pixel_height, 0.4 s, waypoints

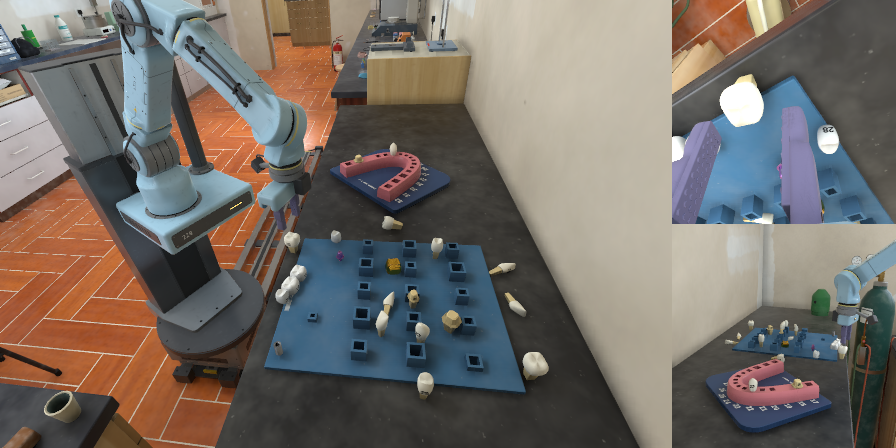R -113 408 585, 0 100 1, 46 -1 89, 41. Camera 491, -4 61 79, 100 6 0

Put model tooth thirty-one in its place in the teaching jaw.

R287215081498495500500
